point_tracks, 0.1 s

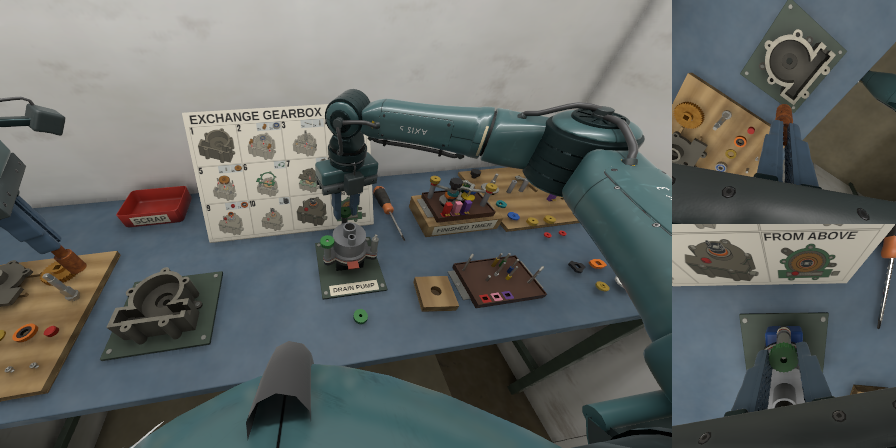R 20 -28 568, 0 71 70, 93 -25 26, 26. L -378 21 341, 0 71 71, 55 59 -59, 5. Base. Head -9 45. Camera 1356, 0 -71 -70
0: (346.0, 161.2, 0.484)
1: (334.2, 212.4, 0.562)
2: (354.0, 207.3, 0.574)
10: (-53.0, 157.3, 0.256)
11: (42.8, 245.0, 0.333)
12: (44.8, 233.1, 0.348)
base: (0.000, 0.000, 0.000)
head: (-0.149, 0.780)

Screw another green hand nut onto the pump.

0: (345.6, 160.6, 0.485)
1: (339.2, 208.9, 0.570)
2: (348.4, 210.1, 0.567)
10: (-52.1, 156.9, 0.256)
11: (43.4, 243.4, 0.335)
12: (45.0, 233.8, 0.347)
